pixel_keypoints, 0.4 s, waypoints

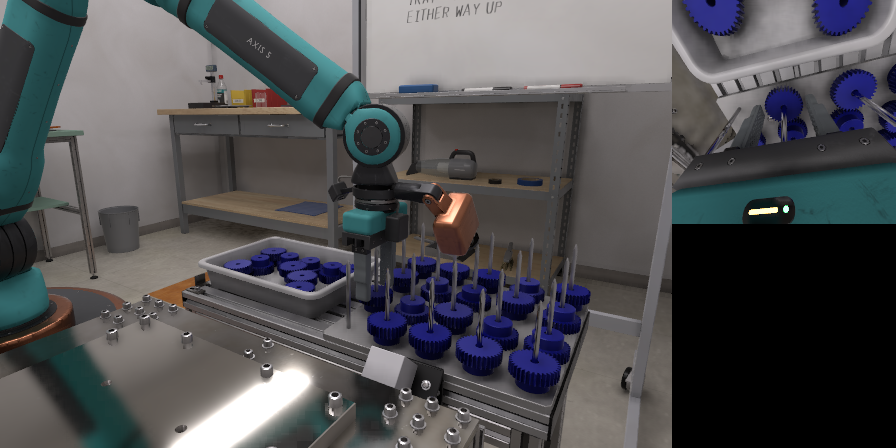R 60 92 686, 1 97 25, 58 -21 79, 58. Camera 300, -1 -97 -25

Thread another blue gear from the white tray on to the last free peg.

R522383494505511496537495492
